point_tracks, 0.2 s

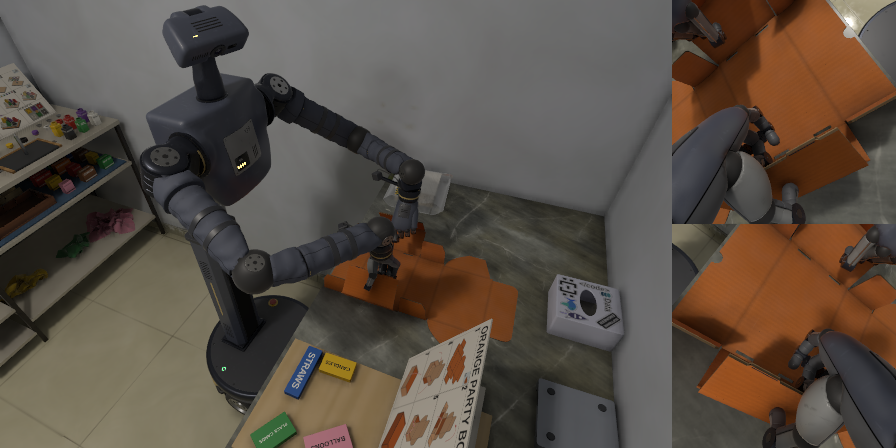R 103 175 1126, -18 93 31, 44 -20 88, 30, tips 16 16 107, 16 78 108, 6 43 74, -10 40 66, -21 39 60. L 208 16 1298, 19 38 91, 30 -90 31, 29, tips 16 -16 107, 16 -77 107, 6 -44 74, -10 -40 66, -21 -39 60. Base. Camera 1875, -3 -74 -67
0: (381.1, 246.1, 1.089)
1: (368.6, 288.7, 1.104)
2: (375.0, 282.7, 1.148)
3: (0.016, 0.016, 0.107)
4: (0.016, 0.078, 0.108)
5: (0.006, 0.043, 0.074)
6: (-0.010, 0.040, 0.066)
7: (-0.021, 0.039, 0.060)
10: (397.8, 213.2, 1.190)
11: (401.5, 221.2, 1.306)
12: (397.6, 235.1, 1.291)
13: (0.016, -0.016, 0.107)
14: (0.016, -0.077, 0.107)
15: (0.006, -0.044, 0.074)
16: (-0.010, -0.040, 0.066)
17: (-0.021, -0.039, 0.060)
base: (0.000, 0.000, 0.000)

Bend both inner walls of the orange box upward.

0: (377.1, 251.6, 1.065)
1: (367.0, 293.2, 1.098)
2: (373.8, 284.9, 1.137)
3: (0.016, 0.017, 0.106)
5: (0.006, 0.043, 0.073)
7: (-0.021, 0.039, 0.059)
10: (400.8, 205.1, 1.205)
11: (402.6, 219.3, 1.317)
12: (399.0, 231.9, 1.295)
13: (0.016, -0.017, 0.106)
14: (0.016, -0.078, 0.107)
15: (0.006, -0.043, 0.074)
